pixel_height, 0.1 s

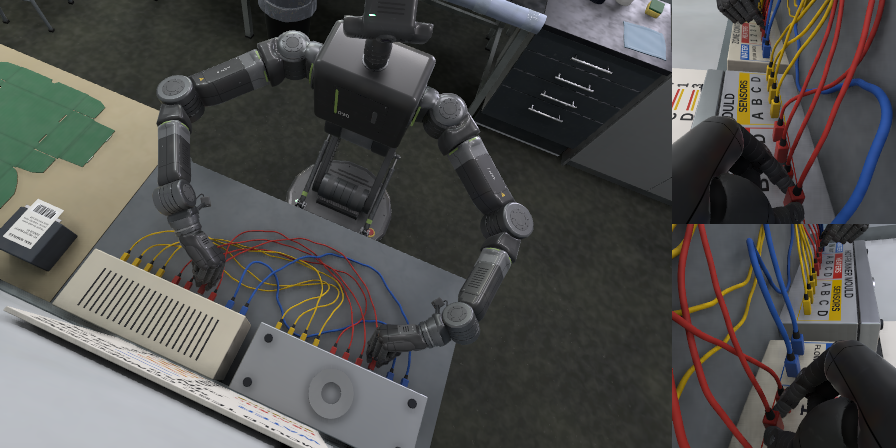R -222 893 229, -22 71 -67, 92 -9 -39, 1, tips 15 35 124, 16 58 125, 7 45 62, -10 43 56, -22 42 51. L 198 894 57, -38 69 -61, 91 17 -37, 1, tips 15 -36 124, 16 -59 125, 7 -45 62, -10 -43 56, -22 -41 51. Base. Camera 951, 11 90 41, 99 -12 0

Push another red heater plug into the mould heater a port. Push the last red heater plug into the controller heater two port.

R203283058500500500499t501512497i502489497m500500501r500500500l501499501 L374360058500500500499t502489496i502511496m500500500r500500500l500500500
